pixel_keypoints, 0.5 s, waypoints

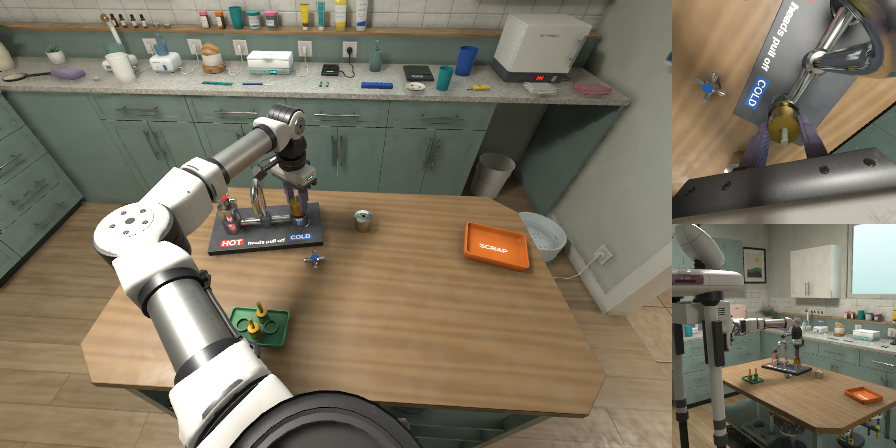R -103 -58 779, 0 70 72, -77 -46 45, 39. Base. Head -4 46. Camera 1463, 0 -70 -72

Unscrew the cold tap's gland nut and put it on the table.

R456409500469462526452470476 B500500500
